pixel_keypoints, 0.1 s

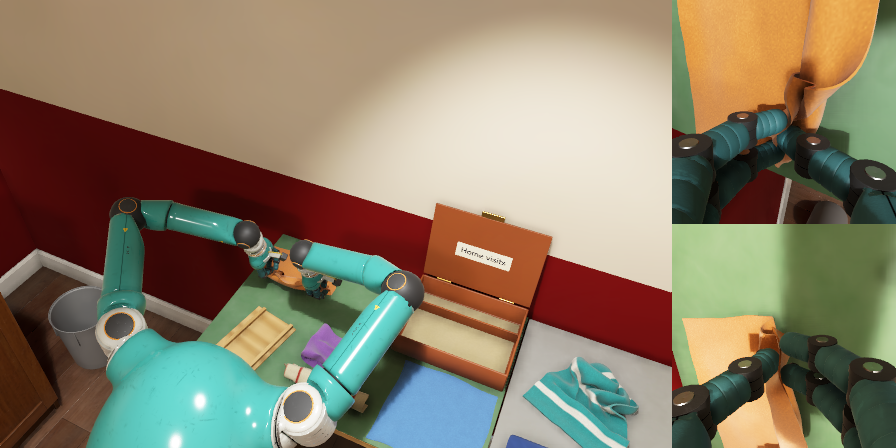R -40 180 1695, 17 45 88, -40 85 -35, 0, tips 0 -11 147, 12 6 148, -12 4 147. L -191 129 1775, 18 44 88, -31 88 -37, 0, tips 0 4 145, 12 -6 146, -12 -6 147. Base. Camera 1336, 0 -75 -66

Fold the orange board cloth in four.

R474585502483605501481614501t500522489i500483492m500484492 L422548502431578500434569501t500484491i500511495m500514493 B500500500
